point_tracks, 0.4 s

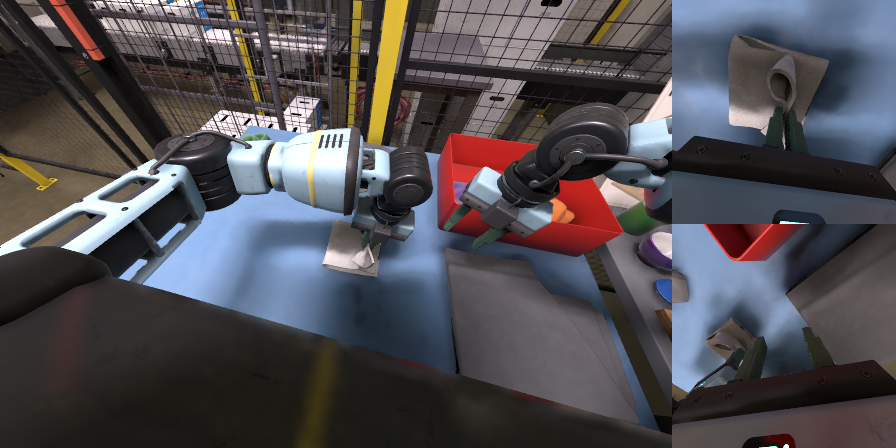R 248 17 432, -17 54 83, 80 57 -21, 51. L 74 43 514, -16 55 82, 97 26 2, 6. Base. Head 14 54. Camera 499, 0 -58 -81
0: (515.5, 191.0, 0.333)
1: (447.0, 221.4, 0.439)
2: (480.6, 242.6, 0.425)
10: (385.5, 210.8, 0.416)
11: (372.7, 243.4, 0.514)
12: (362.0, 240.5, 0.514)
base: (0.000, 0.000, 0.000)
head: (0.251, 0.951)

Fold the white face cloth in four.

0: (515.5, 191.0, 0.333)
1: (447.0, 221.4, 0.439)
2: (480.5, 242.6, 0.425)
10: (392.9, 218.2, 0.429)
11: (378.0, 248.5, 0.527)
12: (368.2, 245.8, 0.526)
